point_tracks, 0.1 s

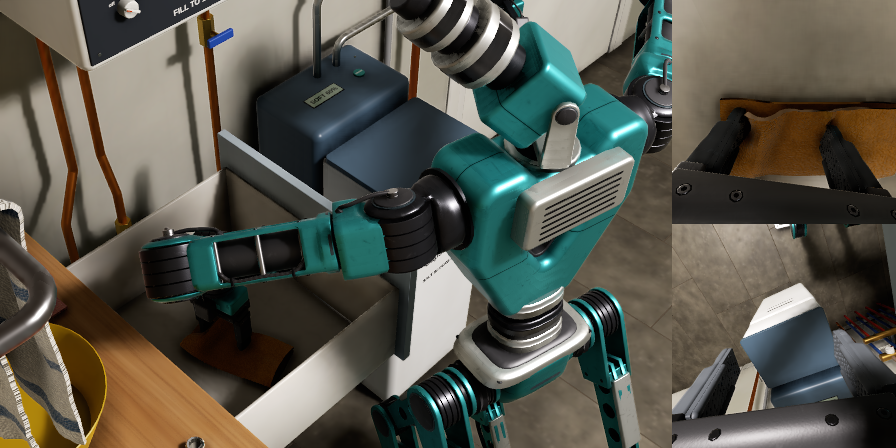R 258 -277 1723, -1 71 71, -84 38 -38, 94. L -197 193 1771, 4 73 69, 83 36 -42, 74. Camera 2041, 0 -71 -71
0: (492.2, 3.3, 1.638)
1: (509.6, 52.8, 1.745)
2: (457.9, 73.6, 1.701)
10: (216.1, 285.2, 1.689)
11: (245.2, 342.0, 1.751)
12: (203.5, 320.7, 1.791)

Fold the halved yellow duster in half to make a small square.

0: (491.8, 3.3, 1.638)
1: (509.2, 52.8, 1.745)
2: (457.5, 73.7, 1.702)
10: (216.7, 287.2, 1.690)
11: (247.0, 344.5, 1.750)
12: (204.0, 322.8, 1.792)
